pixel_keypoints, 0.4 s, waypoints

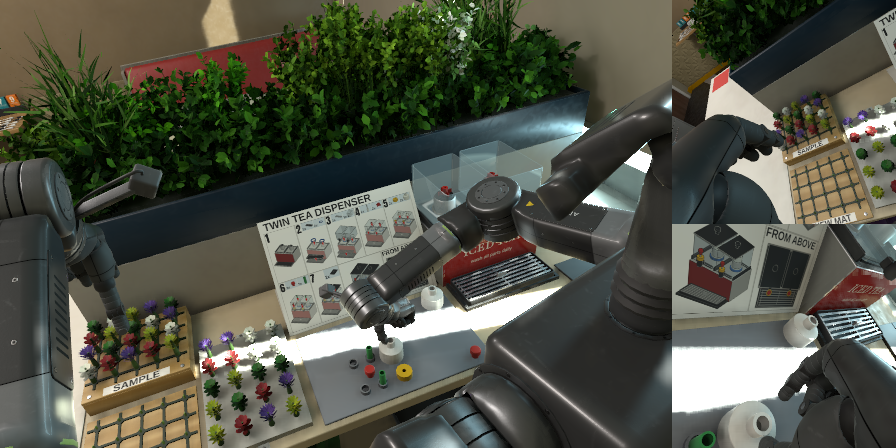R 122 241 1008, 14 80 58, 52 -56 64, 21, tips 15 21 124, 15 72 126, 6 43 74, -10 41 66, -22 39 59. L -280 91 563, 13 81 56, 51 44 -74, 96, tips 15 12 123, 21 -106 124, 4 -106 125, -13 -107 122, -28 -104 102. Base. Camera 1670, -13 -82 -56

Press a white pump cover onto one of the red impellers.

R548611512549674513556658509t500500500i500500500m499500500r500500499l501500500 L235490500286647500273571500 B500500500
